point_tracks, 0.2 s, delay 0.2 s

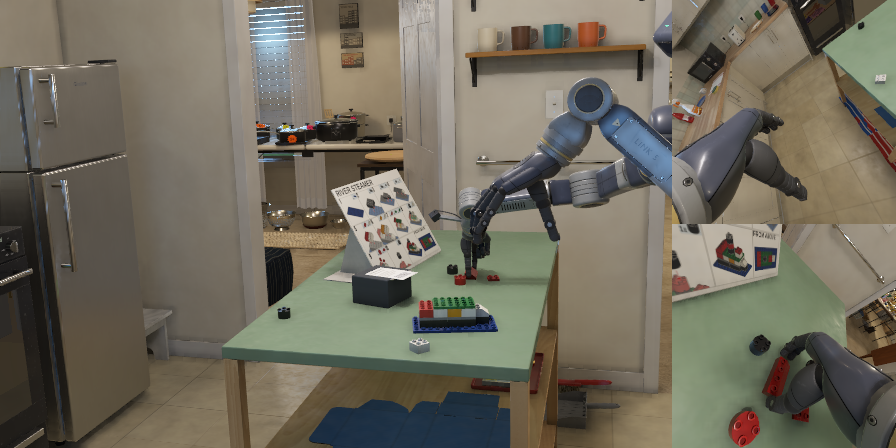R 380 126 2266, 4 98 20, 25 -21 95, 69, tips 15 6 125, 23 89 126, 6 90 125, -9 40 66, -22 39 60. L 288 16 1279, 5 98 20, 98 -1 -21, 96, tips 15 12 123, 21 -106 124, 4 -106 125, -13 -107 122, -28 -104 102. Base. Camera 1426, -5 -98 -20
0: (468.7, 226.0, 2.242)
1: (467.5, 271.6, 2.224)
2: (470.5, 263.5, 2.308)
3: (0.015, 0.006, 0.125)
4: (0.023, 0.089, 0.126)
5: (0.006, 0.090, 0.125)
6: (-0.009, 0.040, 0.066)
7: (-0.022, 0.039, 0.060)
10: (514.7, 158.7, 1.255)
11: (552.7, 233.1, 1.267)
12: (478.3, 233.5, 1.292)
13: (0.015, 0.012, 0.123)
14: (0.021, -0.106, 0.124)
15: (0.004, -0.106, 0.125)
16: (-0.013, -0.107, 0.122)
17: (-0.028, -0.104, 0.102)
base: (0.000, 0.000, 0.000)

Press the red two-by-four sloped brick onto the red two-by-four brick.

0: (468.8, 228.4, 2.243)
1: (467.8, 273.4, 2.231)
2: (470.3, 266.2, 2.304)
3: (0.015, 0.011, 0.124)
4: (0.023, 0.081, 0.125)
5: (0.006, 0.082, 0.125)
6: (-0.010, 0.040, 0.065)
7: (-0.021, 0.039, 0.060)
10: (514.9, 158.7, 1.254)
11: (552.9, 233.1, 1.267)
12: (478.4, 233.4, 1.291)
